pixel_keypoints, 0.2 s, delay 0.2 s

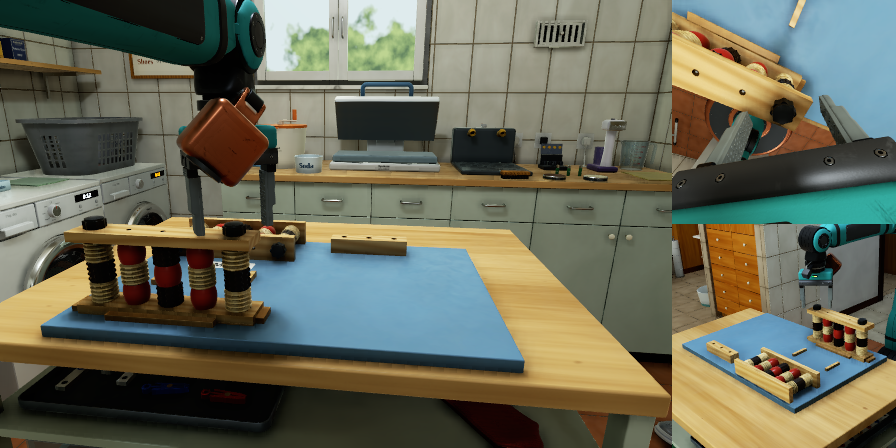R -133 -5 555, 0 96 27, 86 -13 49, 80. Camera 1180, 0 -96 -26

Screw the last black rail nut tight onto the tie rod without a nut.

R390315482356465483433453484
